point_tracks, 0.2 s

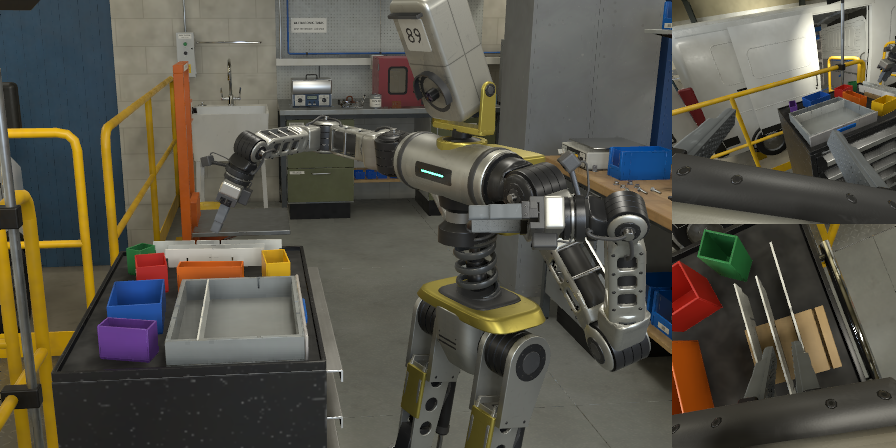R -283 5 1821, -41 88 24, 3 -25 97, 20. L 214 -6 1148, -98 1 21, 21 16 96, 110. Base. Camera 586, 0 -96 -27
0: (235.0, 179.9, 1.792)
1: (214.6, 227.1, 1.802)
2: (217.7, 222.8, 1.841)
10: (560.4, 217.4, 1.122)
11: (478.6, 225.5, 1.210)
12: (475.9, 211.1, 1.085)
base: (0.000, 0.000, 0.000)

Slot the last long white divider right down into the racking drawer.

0: (236.1, 181.7, 1.815)
1: (215.8, 228.4, 1.823)
2: (217.6, 223.9, 1.861)
10: (560.2, 217.5, 1.122)
11: (478.3, 225.6, 1.210)
12: (475.7, 211.3, 1.085)
